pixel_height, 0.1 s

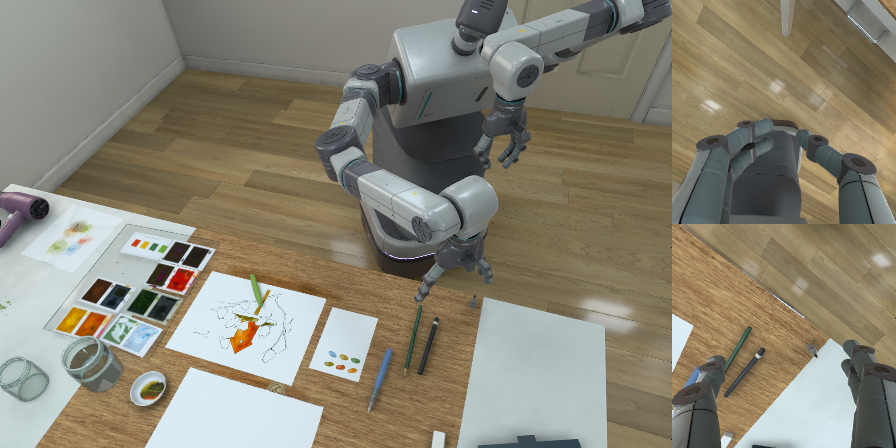R 173 787 536, 0 100 0, 95 0 32, 126, tips 0 -74 146, 12 72 147, -12 73 147. L 313 713 822, 0 100 0, -97 0 -23, 24, tips 0 21 145, 12 -20 147, -12 -20 147. Camera 873, -6 74 67, 100 8 0

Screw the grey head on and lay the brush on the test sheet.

R451283086t500500499i500500500m500500500 L495161160500502500501t500501500i500500500m500500500
